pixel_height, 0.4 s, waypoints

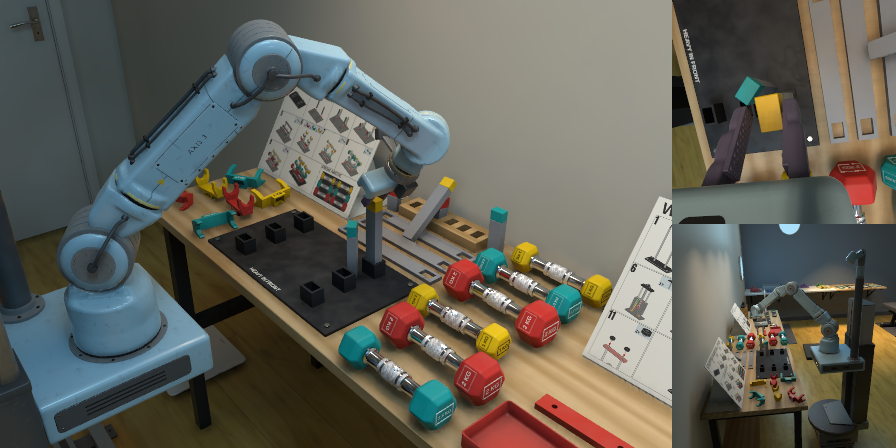R 77 558 1155, -37 80 47, 79 1 61, 29. Base. Camera 745, -1 47 88, 100 2 0

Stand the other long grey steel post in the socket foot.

R388171234482536501500
